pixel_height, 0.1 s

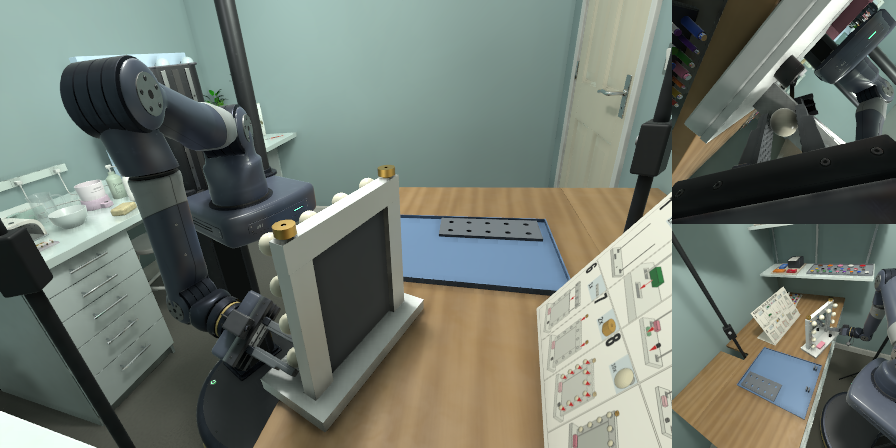R -109 395 386, 84 21 -50, 53 -50 68, 29. Base. Camera 454, -5 43 90, 99 12 0

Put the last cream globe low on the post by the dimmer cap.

R295356060500500500515 B500500500
